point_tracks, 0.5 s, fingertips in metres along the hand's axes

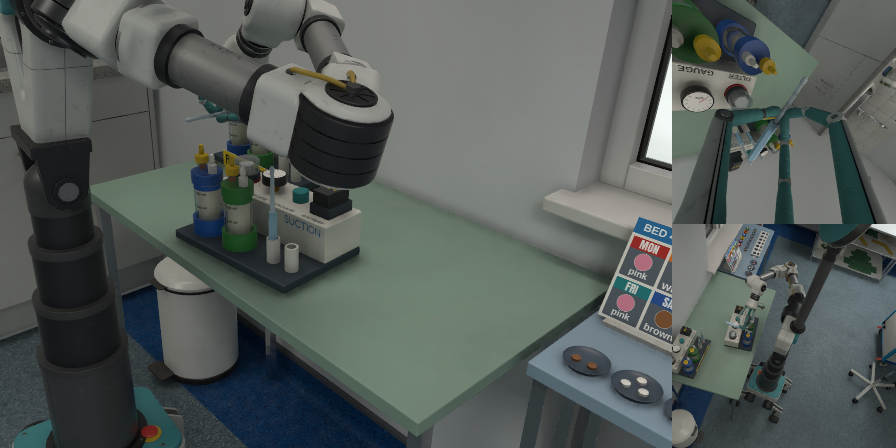R -218 -207 1213, -43 39 82, -47 -87 17, 4, tips 0 -12 199, 5 4 198, -5 4 198. Base. Camera 1394, 3 -90 -44
0: (236.4, 72.8, 1.115)
1: (219.2, 115.7, 1.211)
2: (213.6, 104.9, 1.215)
3 thumb: (0.000, -0.012, 0.199)
4 index: (0.005, 0.004, 0.198)
5 middle: (-0.005, 0.004, 0.198)
base: (0.000, 0.000, 0.000)

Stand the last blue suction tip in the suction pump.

0: (273.5, 98.6, 1.027)
1: (240.3, 118.9, 1.127)
2: (244.3, 108.7, 1.132)
3 thumb: (0.000, -0.001, 0.196)
4 index: (-0.005, -0.003, 0.193)
5 middle: (0.005, -0.003, 0.193)
